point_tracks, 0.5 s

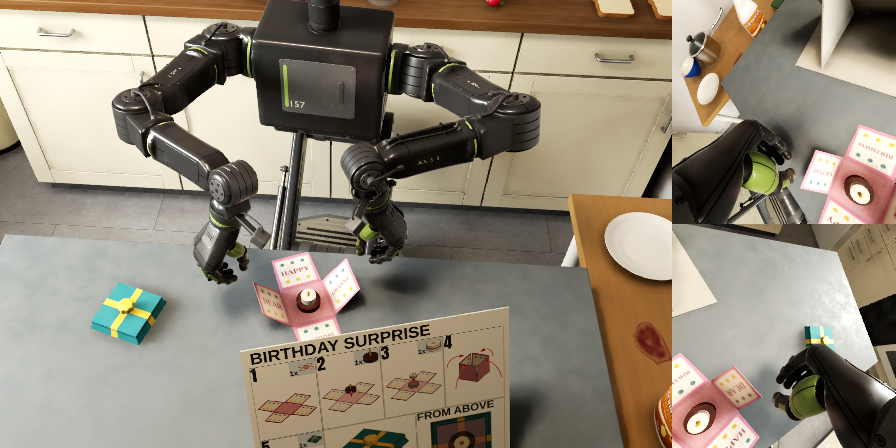R -185 87 1325, 29 41 86, -79 62 -3, 11, tips 15 34 124, 21 60 125, 4 60 125, -12 61 122, -27 63 109. L 62 56 1352, -39 50 77, -90 -40 -18, 12, tips 15 -33 124, 21 -60 125, 4 -60 125, -12 -61 122, -28 -63 110. Base. Camera 2030, 1 -65 -76
0: (206.8, 245.2, 1.221)
1: (242.3, 264.5, 1.325)
2: (229.1, 274.9, 1.325)
3: (0.015, 0.034, 0.124)
4: (0.021, 0.060, 0.125)
5: (0.004, 0.060, 0.125)
6: (-0.012, 0.061, 0.122)
7: (-0.027, 0.063, 0.109)
10: (395.8, 220.8, 1.259)
11: (359.9, 249.3, 1.349)
12: (374.7, 255.9, 1.355)
13: (0.015, -0.033, 0.124)
14: (0.021, -0.060, 0.125)
15: (0.004, -0.060, 0.125)
16: (-0.012, -0.061, 0.122)
17: (-0.028, -0.063, 0.110)
base: (0.000, 0.000, 0.000)

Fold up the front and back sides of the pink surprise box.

0: (209.0, 207.8, 1.270)
1: (247.1, 240.5, 1.358)
2: (232.3, 245.2, 1.365)
10: (393.8, 255.1, 1.200)
11: (365.7, 272.1, 1.308)
12: (378.1, 284.2, 1.305)
13: (0.015, -0.033, 0.125)
14: (0.021, -0.060, 0.126)
